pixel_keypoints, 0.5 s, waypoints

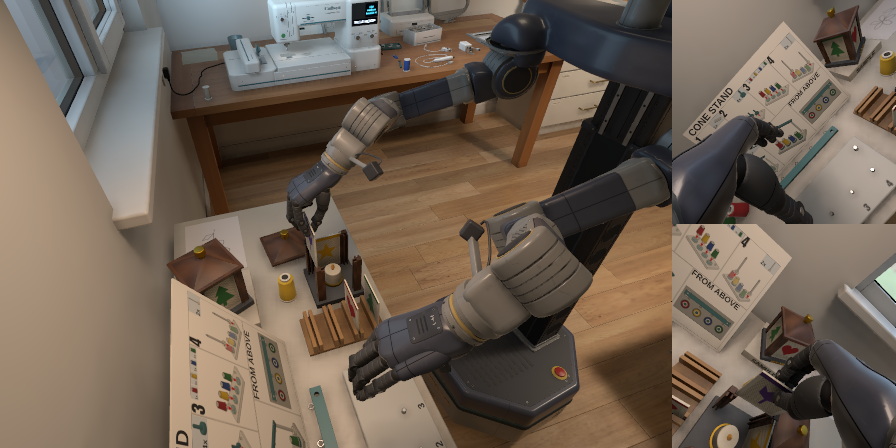R -54 7 794, -4 77 64, -93 20 -30, 0, tips 15 40 125, 24 54 126, 6 53 125, -10 43 56, -22 41 51. L 88 195 526, 2 75 66, 100 -4 1, 96, tips 15 12 123, 21 -106 124, 4 -106 125, -12 -107 122, -28 -104 102. Camera 728, -2 -75 -67

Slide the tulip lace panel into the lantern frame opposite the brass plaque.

R474458540480525537468529535t501512496i499495498m500494497r500500500l500500500 L573635500
